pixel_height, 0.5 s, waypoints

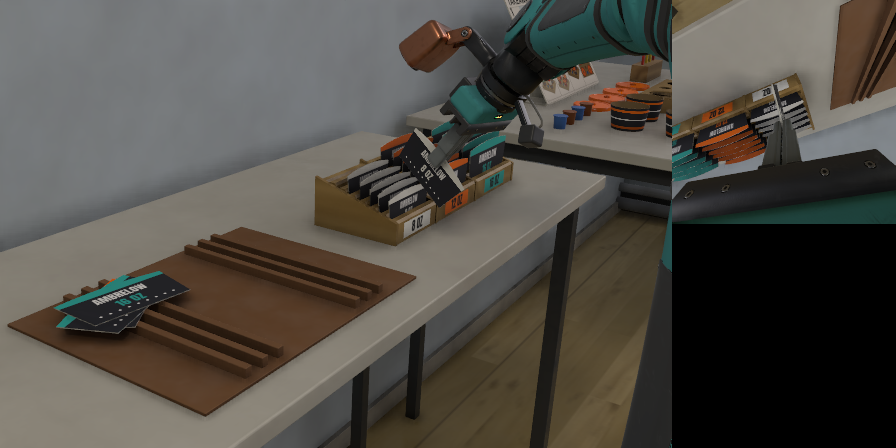R 153 305 1116, -50 79 34, -66 -10 -74, 0. Camera 430, 1 34 94, 100 -2 0

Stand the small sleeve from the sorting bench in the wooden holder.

R398125156509417442500
